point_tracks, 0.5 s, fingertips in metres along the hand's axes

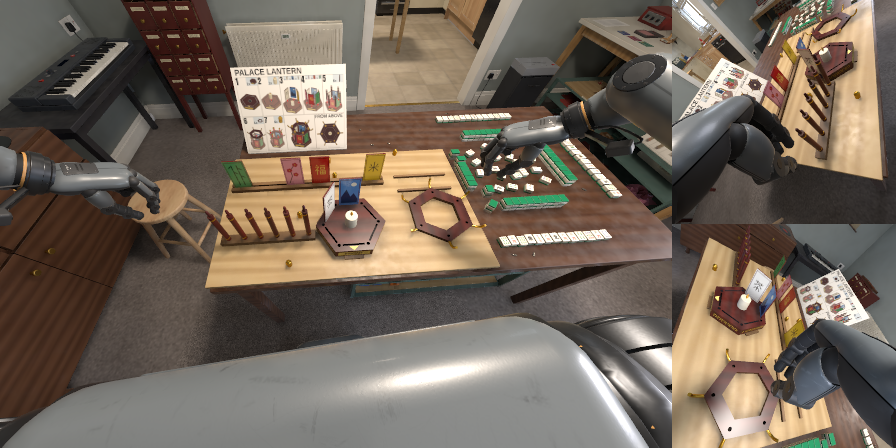R 381 -128 532, -1 53 85, -90 -38 23, 11, tips 17 33 123, 25 60 125, 6 61 125, -13 40 67. L -403 -29 471, 0 53 85, -73 58 -36, 11, tips 16 -33 124, 25 -61 125, 6 -60 124, -13 -40 66. Base. Head -8 58. Camera 647, 0 -54 -84
0: (533.4, 123.3, 0.431)
1: (502.1, 171.2, 0.529)
2: (488.2, 167.0, 0.536)
3 thumb: (0.017, 0.033, 0.123)
4 index: (0.025, 0.060, 0.125)
5 middle: (0.006, 0.061, 0.125)
6 ring: (-0.013, 0.040, 0.067)
10: (89.9, 166.7, 0.369)
11: (135.2, 213.3, 0.465)
12: (150.7, 205.0, 0.476)
13 thumb: (0.016, -0.033, 0.124)
14 index: (0.025, -0.061, 0.125)
15 middle: (0.006, -0.060, 0.124)
16 ring: (-0.013, -0.040, 0.066)
base: (0.000, 0.000, 0.000)
head: (-0.145, 1.006)

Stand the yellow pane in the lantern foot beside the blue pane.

0: (525.1, 125.8, 0.470)
1: (498.9, 172.9, 0.562)
2: (486.4, 167.5, 0.574)
4 index: (0.024, 0.060, 0.125)
6 ring: (-0.013, 0.040, 0.066)
10: (90.0, 166.7, 0.369)
11: (135.4, 213.3, 0.465)
12: (150.7, 205.0, 0.476)
14 index: (0.024, -0.061, 0.125)
